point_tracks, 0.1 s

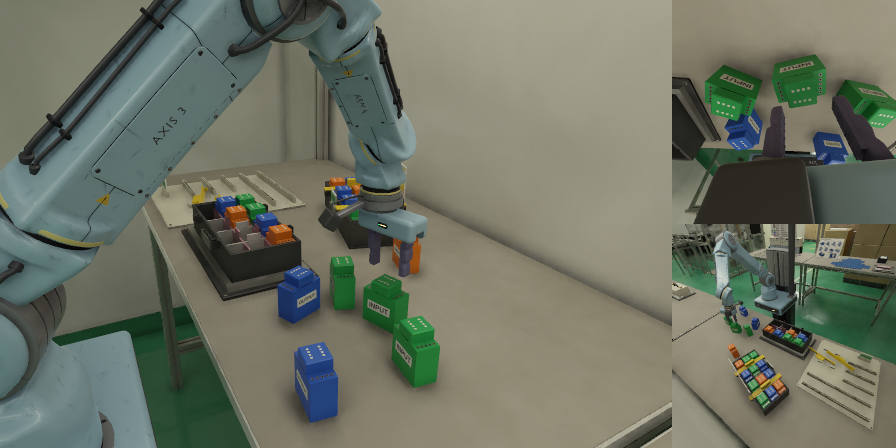R 68 55 762, 0 93 38, 71 27 -65, 48. Base. Camera 441, 1 -93 -38
0: (379.9, 186.3, 0.717)
1: (361.1, 250.6, 0.784)
2: (393.6, 263.9, 0.740)
base: (0.000, 0.000, 0.000)

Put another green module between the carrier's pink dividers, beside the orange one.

0: (379.6, 189.2, 0.718)
1: (360.9, 253.1, 0.786)
2: (393.3, 266.6, 0.741)
